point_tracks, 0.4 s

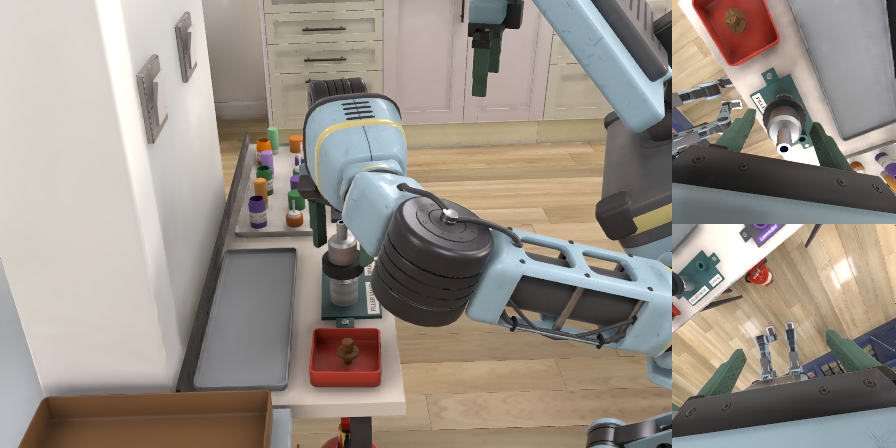R 232 -228 1090, 3 87 49, 34 -47 81, 110. L 10 32 1001, 3 87 48, -76 -29 58, 75. Base. Camera 1477, -3 -87 -49
0: (491.3, -5.1, 1.031)
1: (477.9, 88.3, 1.037)
2: (492.3, 62.9, 1.143)
10: (339.2, 168.5, 0.943)
11: (316.7, 235.7, 1.028)
12: (368.5, 256.4, 0.973)
base: (0.000, 0.000, 0.000)

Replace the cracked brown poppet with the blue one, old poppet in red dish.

10: (339.7, 179.7, 0.951)
11: (317.3, 245.5, 1.036)
12: (368.7, 266.5, 0.982)
